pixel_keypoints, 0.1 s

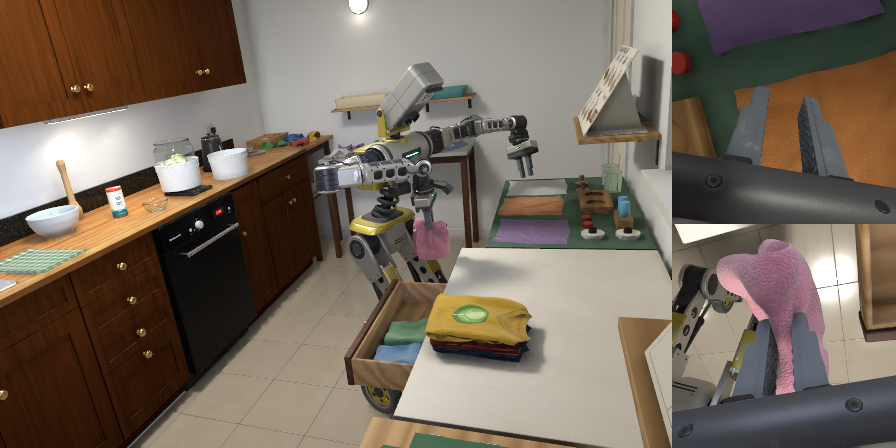R 310 0 1666, 24 87 44, -34 50 -80, 12. L 752 -198 1996, 14 98 -13, -57 18 80, 24. Base. Camera 1501, -14 -94 -31

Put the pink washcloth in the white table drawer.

R584460501589506498589511503 L683380500 B500500500
